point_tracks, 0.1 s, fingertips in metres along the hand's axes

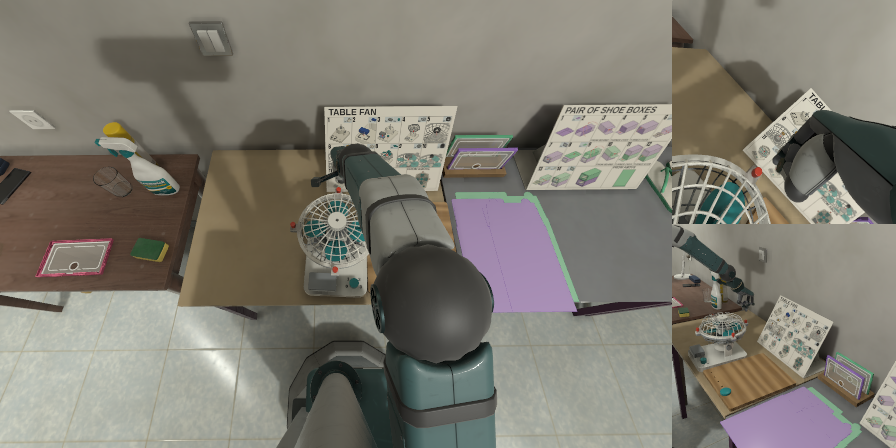R 9 -134 775, 0 42 91, -14 -90 42, 0, tips 21 44 81, 18 48 125, 6 44 74. Base. Head 90 65. Camera 884, 0 -42 -91
0: (338.8, 147.6, 0.666)
1: (338.7, 178.8, 0.770)
2: (337.7, 173.0, 0.779)
3 thumb: (0.021, 0.044, 0.081)
4 index: (0.018, 0.048, 0.125)
5 middle: (0.006, 0.044, 0.074)
base: (0.000, 0.000, 0.000)
head: (1.570, 1.134)

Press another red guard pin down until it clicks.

0: (338.6, 147.7, 0.666)
1: (338.7, 178.8, 0.771)
2: (337.7, 173.0, 0.779)
base: (-0.002, 0.000, 0.000)
